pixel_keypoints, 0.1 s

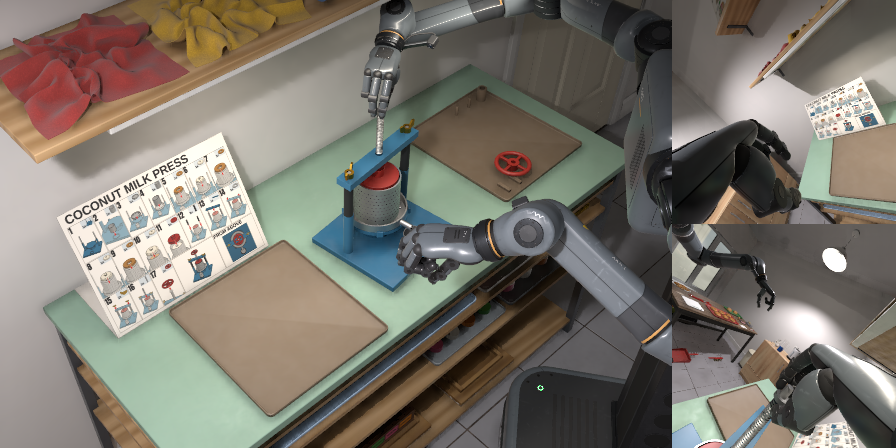R 96 -246 1786, -14 94 30, -27 25 -93, 20, tips 17 28 123, 25 65 124, 6 63 124, -13 40 66. L 135 74 1353, -33 62 71, 92 38 9, 24, tips 17 -18 124, 26 -74 125, 6 -44 75, -13 -40 66. Base. Camera 2236, 0 -71 -70

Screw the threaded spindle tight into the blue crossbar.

R556247499546329498540330502t500499500i500497500m500498500r500499500 L612499500594575500568558500t500501500i499500500m500500500r500500500 B500500500
